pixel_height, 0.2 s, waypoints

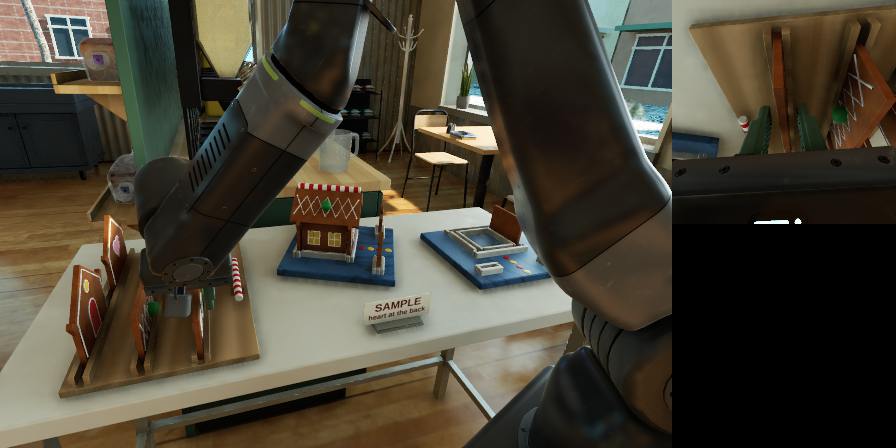R -202 350 471, -14 90 40, -95 0 -31, 26. Base. Camera 429, 1 41 91, 100 -4 0

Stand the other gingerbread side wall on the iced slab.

R196305072 B500500500
